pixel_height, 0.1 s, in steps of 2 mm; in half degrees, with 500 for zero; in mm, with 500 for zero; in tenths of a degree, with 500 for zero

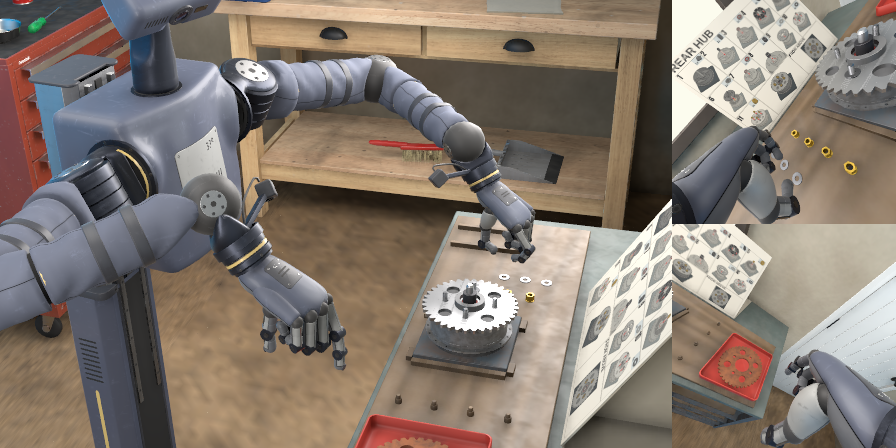R -66 724 1004, 0 100 0, 91 0 -42, 56, tips 15 -1 125, 15 95 126, 6 44 74, -10 40 65, -22 39 59. L 269 910 1524, 0 100 0, -74 0 67, 17, tips 17 -24 106, 17 -69 107, 6 -43 74, -10 -40 66, -22 -39 59. Base. Camera 1826, -2 48 88, 100 4 0

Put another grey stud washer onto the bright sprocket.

R303351551500500500501i500500500m500500499r500500500l501500500 L505268446500502500499i500500500m500499500r500500500l500500500 B500500500
